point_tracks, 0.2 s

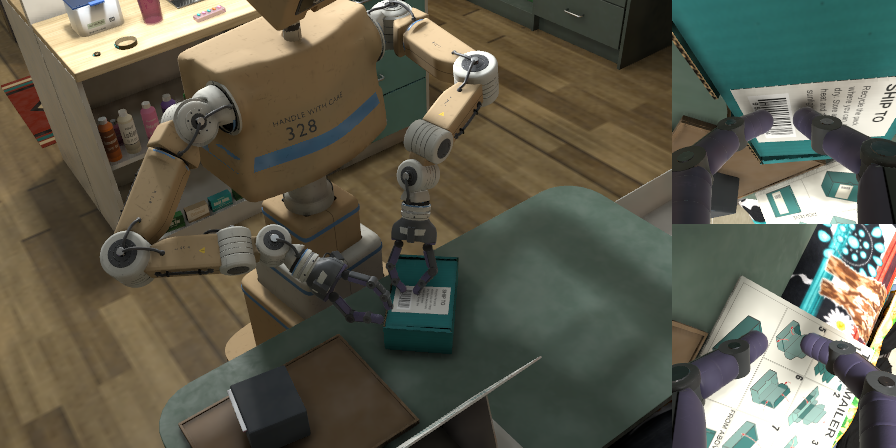R 83 161 1412, 86 51 -7, 39 -73 -56, 22, tips 0 -19 146, 0 19 147. L 153 130 1575, -5 97 22, 95 11 -28, 13, tips 0 14 146, 0 -15 146. Base. Camera 1196, -9 -77 -64
0: (324.5, 276.5, 1.420)
1: (375.2, 317.1, 1.424)
2: (384.6, 302.2, 1.400)
3: (0.000, -0.019, 0.146)
4: (0.000, 0.019, 0.147)
10: (413.3, 229.5, 1.549)
11: (416.8, 286.9, 1.570)
12: (401.4, 284.8, 1.580)
13: (0.000, 0.014, 0.146)
14: (0.000, -0.015, 0.146)
base: (0.000, 0.000, 0.000)

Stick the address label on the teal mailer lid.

0: (324.4, 276.4, 1.420)
1: (375.2, 317.0, 1.423)
2: (384.6, 302.2, 1.400)
3: (0.000, -0.018, 0.146)
10: (413.4, 229.9, 1.548)
11: (417.7, 287.4, 1.570)
12: (400.0, 284.8, 1.581)
13: (0.000, 0.019, 0.148)
